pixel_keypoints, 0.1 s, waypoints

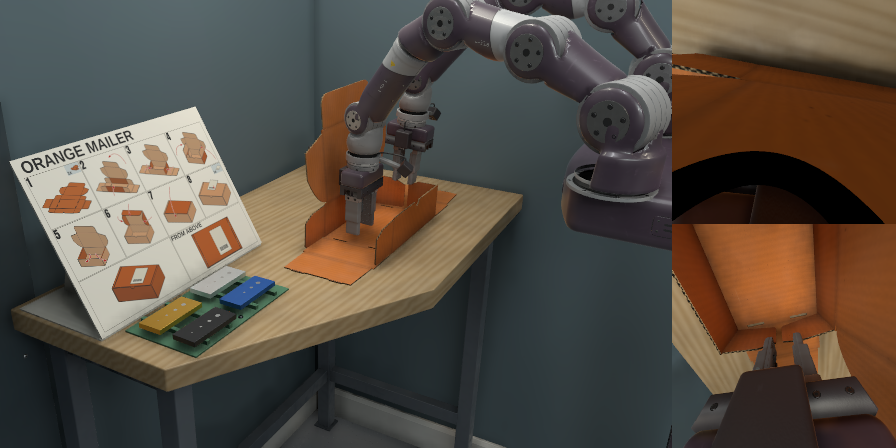R 155 -108 1568, -8 91 42, -87 -27 42, 26. L 50 -1 1430, -3 92 40, 51 -33 80, 50. Base. Camera 582, 1 -92 -39

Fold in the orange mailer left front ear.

R573357503577437501557430503 L525417485528496480515508486 B500500500
